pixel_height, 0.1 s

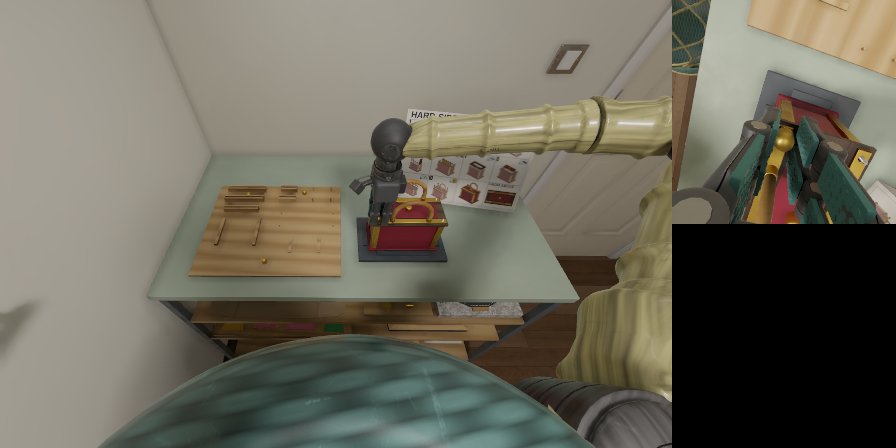R 114 559 483, 0 100 0, -3 0 100, 18. Base. Head -10 51. Camera 728, 0 78 63, 100 0 0

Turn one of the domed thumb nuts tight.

R377213175500501500500 B500500500
